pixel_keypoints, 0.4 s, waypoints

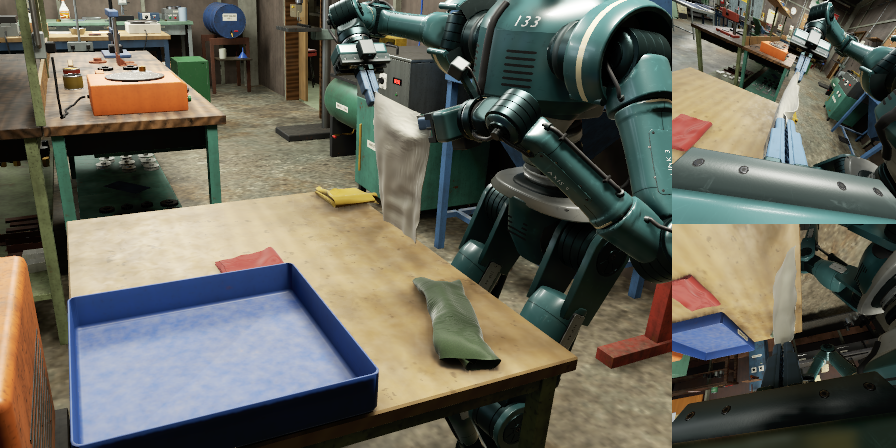R 75 -254 1240, 26 92 -29, 91 -14 38, 2. L 158 -175 1054, -45 -10 89, 86 -29 41, 2. Base. Camera 518, 2 -93 -37

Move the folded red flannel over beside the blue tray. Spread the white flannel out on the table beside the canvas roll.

R520239500530313499542312501 L634343500596346501584351499 B500500500
